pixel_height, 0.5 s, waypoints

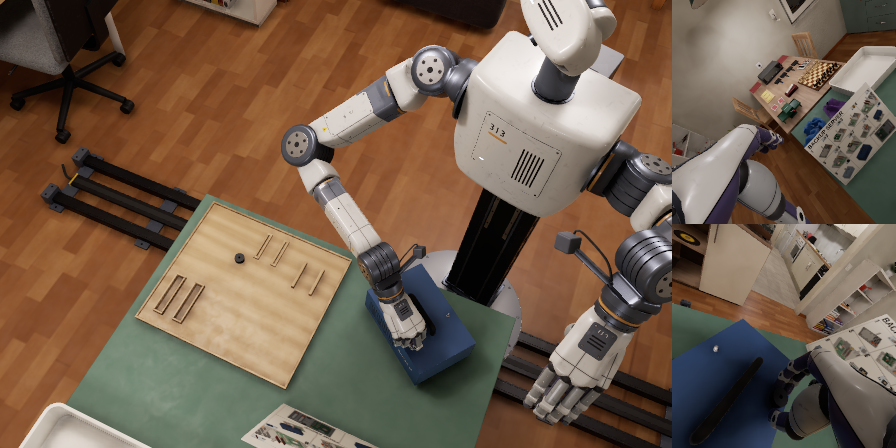R 198 1373 529, 3 100 -5, 58 -6 -82, 25, tips 15 24 125, 24 64 126, 6 64 126, -10 40 66, -22 39 60. L 336 884 285, 0 100 0, 62 0 79, 96, tips 15 12 123, 21 -106 124, 4 -106 125, -13 -107 122, -28 -104 102. Base. Camera 1487, 2 86 51, 100 -3 0

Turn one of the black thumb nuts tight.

R407333113501533500478t502522494i498487496m500489496r500500497l501500497 L552371602 B500500500
